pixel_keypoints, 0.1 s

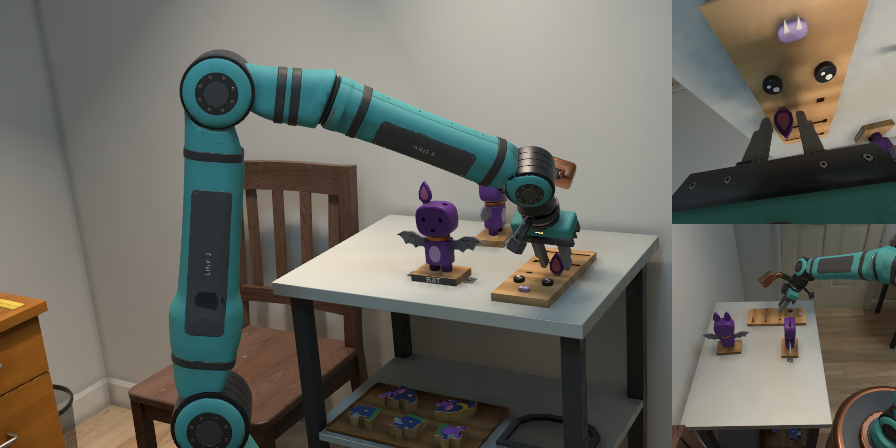R 413 70 1713, 35 68 64, -83 -9 55, 34. Camera 642, -10 -95 -28

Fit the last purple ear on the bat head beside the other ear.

R705493503732560503704556503
